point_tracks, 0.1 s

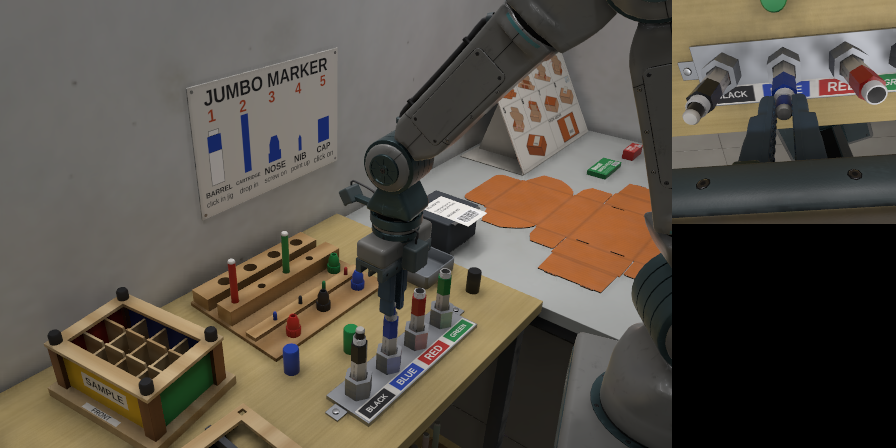R 80 114 882, 0 87 49, 67 -37 65, 12. Camera 652, 0 -87 -49
0: (394.5, 229.8, 0.823)
1: (384.0, 307.0, 0.872)
2: (397.4, 297.0, 0.893)

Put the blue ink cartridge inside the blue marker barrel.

0: (394.7, 232.7, 0.825)
1: (384.4, 309.1, 0.875)
2: (396.9, 299.8, 0.894)
